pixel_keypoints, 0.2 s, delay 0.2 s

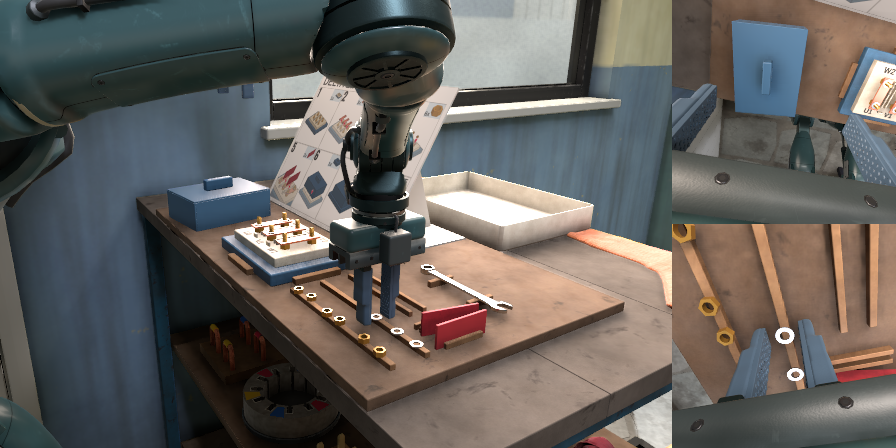R 50 108 712, -1 95 31, 85 -15 50, 26. L -191 -254 1071, 0 95 31, 53 26 -81, 110. Base. Camera 355, 0 -95 -31

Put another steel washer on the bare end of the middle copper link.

R541489499529629504549621494 B500500500
